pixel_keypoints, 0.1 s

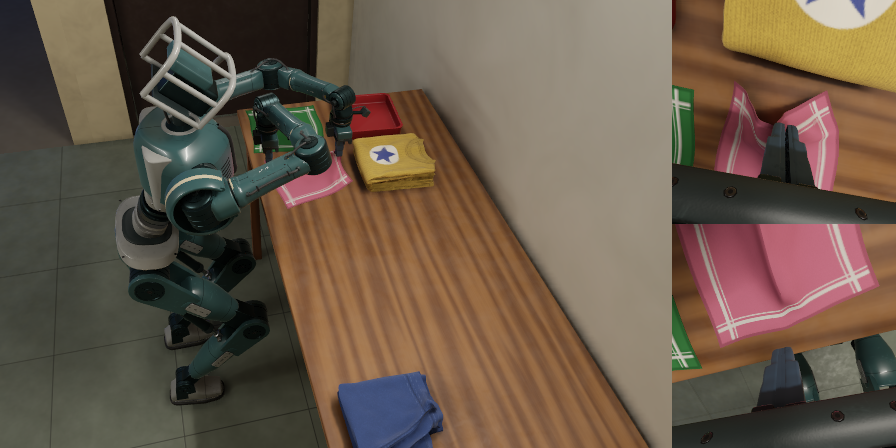R -209 -200 2013, -5 70 72, 22 71 -67, 0. L 9 -231 2060, -5 68 73, 24 72 -66, 1. Base. Camera 1384, 5 -70 -71

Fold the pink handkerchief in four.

R431347489431389491432395492 L504335489502381493501377490 B500500500
